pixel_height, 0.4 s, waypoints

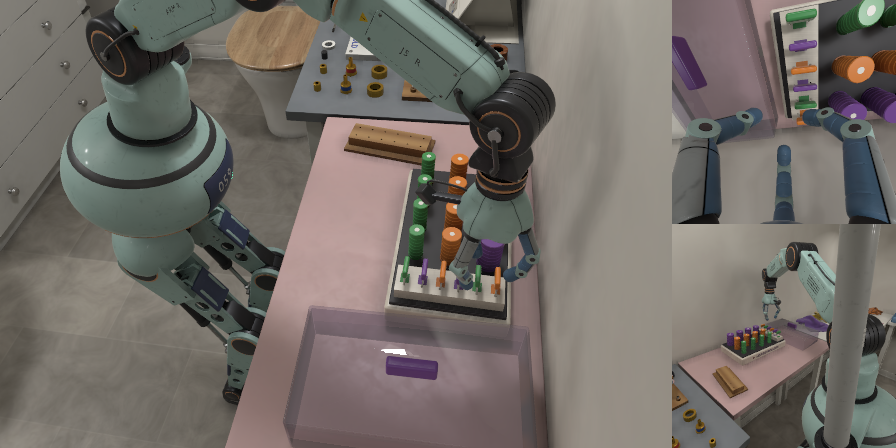R 166 654 505, -1 100 -6, 76 5 65, 52, tips 0 -36 146, 28 16 146, -29 17 147. Base. Camera 814, -5 74 67, 100 7 0

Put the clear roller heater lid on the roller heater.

R469283156501559497498t500502500i500500501m501500500 B500500500
